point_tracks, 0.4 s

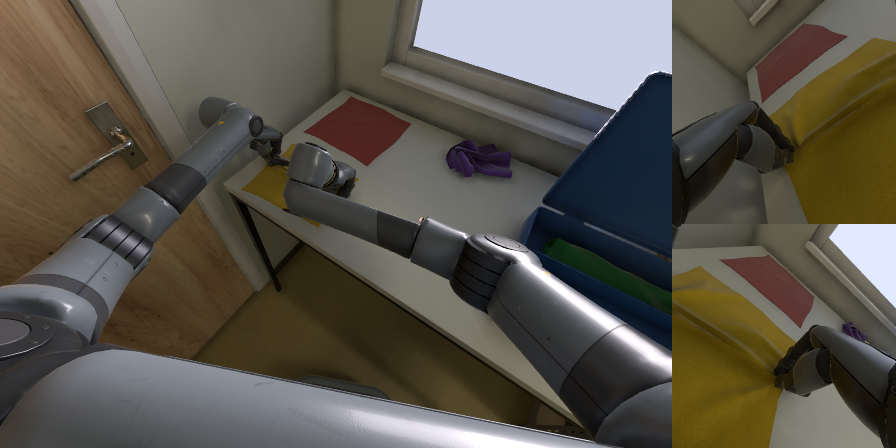R -5 -79 751, -2 56 82, 59 -66 47, 0, tips 15 38 124, 24 51 125, 6 53 125, -13 48 121. L -180 -182 824, -3 58 81, -57 66 -49, 0, tips 16 -39 124, 24 -48 124, 6 -47 124, -13 -47 121. Base. Head 10 56. Camera 1396, 0 -56 -83
0: (333.7, 158.4, 0.652)
1: (330.7, 195.1, 0.747)
2: (335.2, 190.4, 0.756)
3: (0.015, 0.038, 0.124)
4: (0.024, 0.051, 0.125)
5: (0.006, 0.053, 0.125)
6: (-0.013, 0.048, 0.121)
10: (265.1, 123.6, 0.726)
11: (270.0, 161.6, 0.819)
12: (274.7, 157.7, 0.828)
13: (0.016, -0.039, 0.124)
14: (0.024, -0.048, 0.124)
15: (0.006, -0.047, 0.124)
16: (-0.013, -0.047, 0.121)
base: (0.000, 0.000, 0.000)
head: (0.173, 0.978)

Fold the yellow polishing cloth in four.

0: (334.0, 159.5, 0.657)
1: (331.1, 196.0, 0.751)
2: (335.6, 191.3, 0.761)
3: (0.020, 0.067, 0.112)
4: (0.023, 0.035, 0.118)
5: (0.006, 0.045, 0.121)
6: (-0.012, 0.049, 0.121)
10: (265.3, 125.0, 0.731)
11: (270.0, 162.7, 0.823)
12: (274.6, 158.9, 0.833)
13: (0.020, -0.068, 0.111)
14: (0.023, -0.036, 0.118)
15: (0.006, -0.040, 0.120)
16: (-0.012, -0.047, 0.121)
